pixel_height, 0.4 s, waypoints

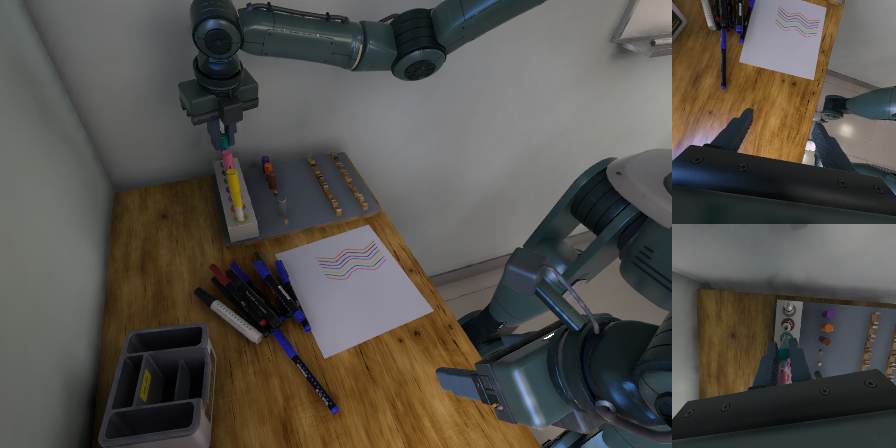R -188 365 580, -17 96 22, 79 0 61, 15. L 167 370 180, -22 87 45, 90 0 43, 80. Base. Camera 501, 2 70 72, 100 -4 0

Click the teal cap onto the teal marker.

R222139136500500500517 L482360131500500499500 B500500500
